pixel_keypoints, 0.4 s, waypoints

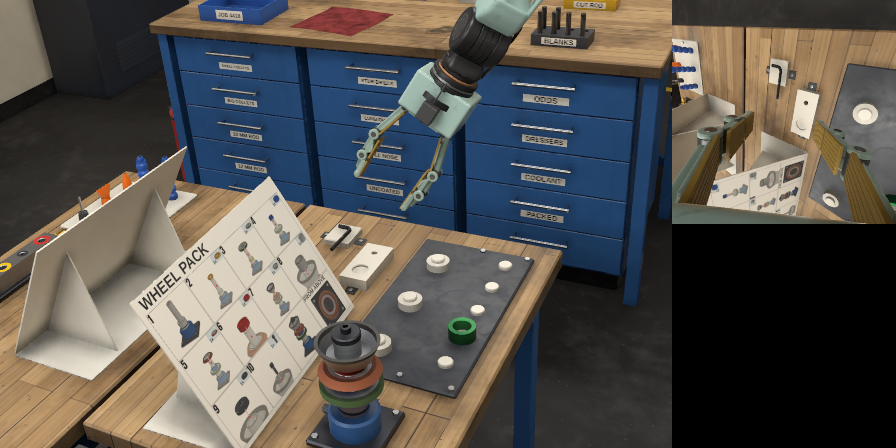R 99 -81 1703, -46 73 51, 80 59 -13, 100. Camera 977, -9 -86 -50

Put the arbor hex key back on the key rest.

done
